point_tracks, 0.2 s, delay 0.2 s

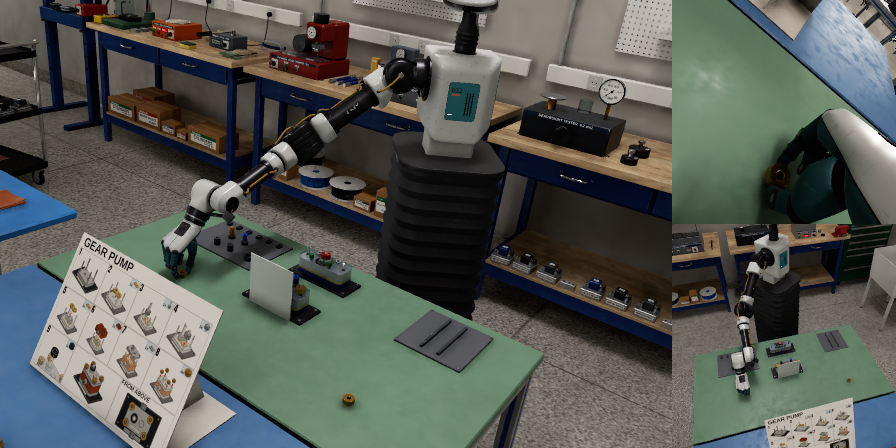R -415 130 1724, -9 90 42, -61 28 -74, 11, tips 15 29 124, 15 65 125, 7 44 73, -10 40 64, -21 39 58. Base. Camera 905, 9 -90 -43
0: (180.6, 231.3, 1.674)
1: (185.4, 269.3, 1.736)
2: (176.5, 273.2, 1.713)
3: (0.015, 0.029, 0.124)
4: (0.015, 0.065, 0.125)
5: (0.007, 0.044, 0.073)
6: (-0.010, 0.040, 0.064)
7: (-0.021, 0.039, 0.058)
base: (0.000, 0.000, 0.000)

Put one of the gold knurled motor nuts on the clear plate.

0: (180.6, 228.1, 1.669)
1: (183.9, 267.0, 1.727)
2: (178.0, 269.5, 1.713)
3: (0.016, 0.041, 0.122)
4: (0.017, 0.054, 0.123)
5: (0.007, 0.044, 0.069)
6: (-0.010, 0.040, 0.060)
7: (-0.020, 0.040, 0.054)
